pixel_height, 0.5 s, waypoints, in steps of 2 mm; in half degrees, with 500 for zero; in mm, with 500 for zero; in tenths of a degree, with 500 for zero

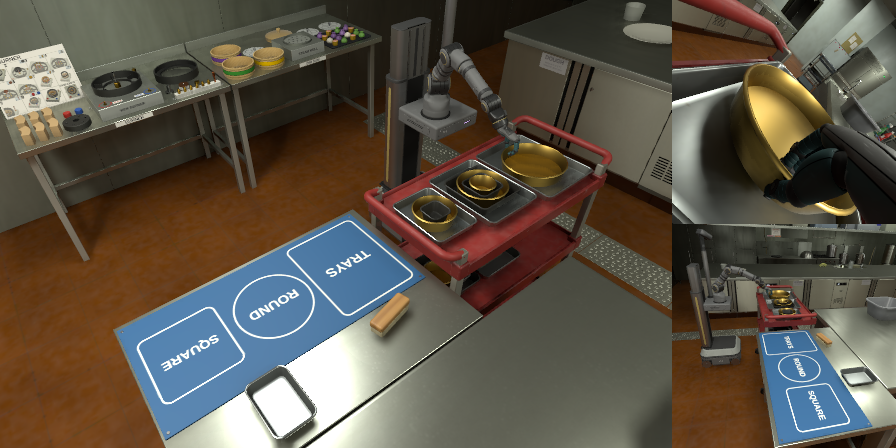R 666 1100 1666, 6 100 -8, 59 -10 -80, 0, tips 12 30 106, 17 40 100, 4 42 99. Base. Camera 1990, -3 66 75, 100 5 0

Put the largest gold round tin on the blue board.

R513134487484500489500t502528487i499487492m501488491
